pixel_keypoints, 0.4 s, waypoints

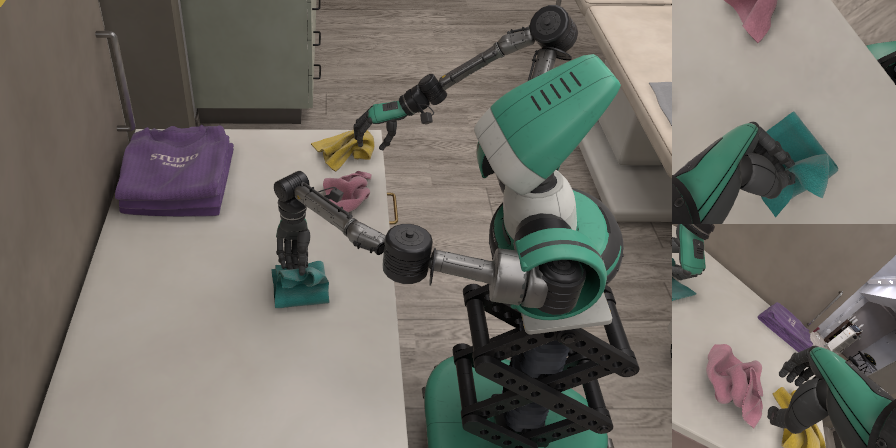R 97 -218 2037, -27 71 65, -96 -19 -20, 45, tips 15 17 125, 21 77 126, 4 77 125, -12 77 122, -27 80 109. L -80 107 1792, 6 100 2, 8 2 -100, 2, tips 13 -32 125, 21 -49 125, 2 -49 125, -13 -47 121, -28 -49 109. Base. Camera 2139, 1 -74 -67

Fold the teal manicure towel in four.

R548325500545382500524376501t500500500m500501500r500500500l500500500 L463489515466564510465564506t508454476i497524487m503512494r500500500l500499500 B500500500
